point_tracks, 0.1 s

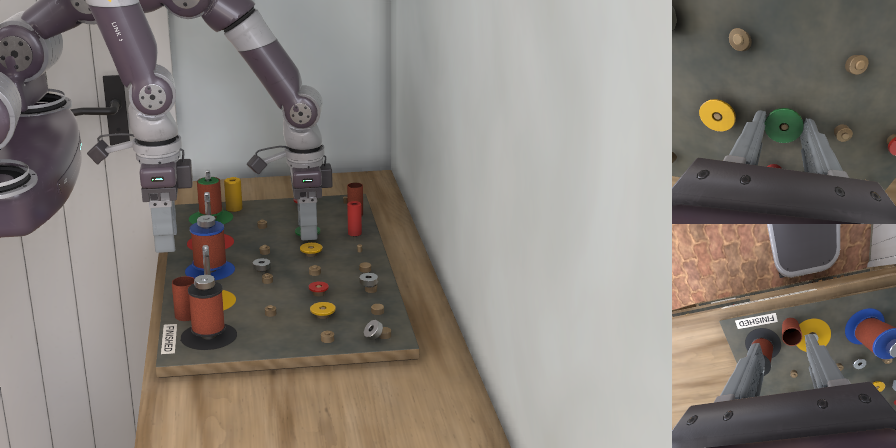R -254 17 1594, 2 92 39, -10 -39 92, 52. L -51 5 1920, 3 92 40, -10 -39 91, 45. Base. Camera 798, -2 -92 -39
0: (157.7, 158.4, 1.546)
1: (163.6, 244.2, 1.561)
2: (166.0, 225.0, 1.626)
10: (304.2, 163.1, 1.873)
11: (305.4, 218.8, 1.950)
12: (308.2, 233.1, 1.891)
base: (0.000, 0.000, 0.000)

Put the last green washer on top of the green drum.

0: (157.6, 158.4, 1.547)
1: (163.5, 244.1, 1.561)
2: (165.9, 225.0, 1.626)
10: (303.9, 162.5, 1.872)
11: (305.3, 218.8, 1.947)
12: (307.9, 231.9, 1.893)
